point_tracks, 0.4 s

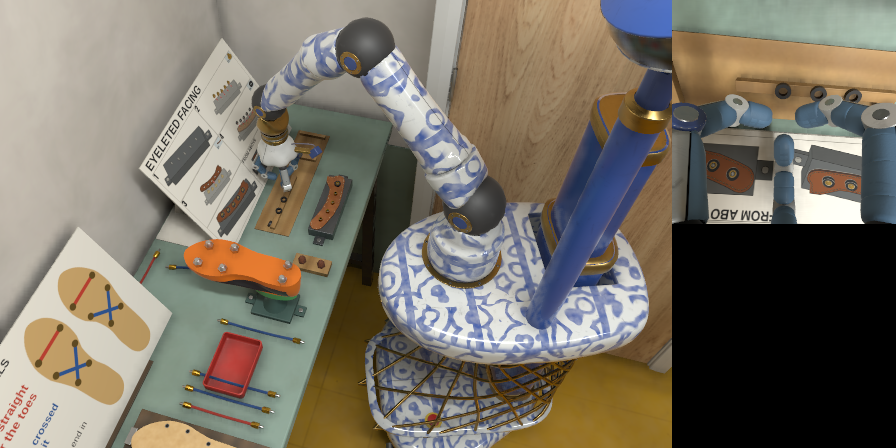R -129 -106 1473, 3 58 81, -66 62 -42, 23, tips 0 -19 133, 16 9 133, -17 10 133. Base. Camera 1178, -3 -58 -81
0: (275.6, 144.5, 1.375)
1: (287.4, 173.5, 1.482)
2: (275.0, 184.1, 1.464)
3: (0.000, -0.019, 0.133)
4: (0.016, 0.009, 0.133)
5: (-0.017, 0.010, 0.133)
base: (0.000, 0.000, 0.000)

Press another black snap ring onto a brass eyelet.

0: (281.1, 149.7, 1.389)
1: (292.3, 178.1, 1.495)
2: (279.9, 188.6, 1.477)
3: (0.000, -0.020, 0.133)
4: (0.017, 0.009, 0.133)
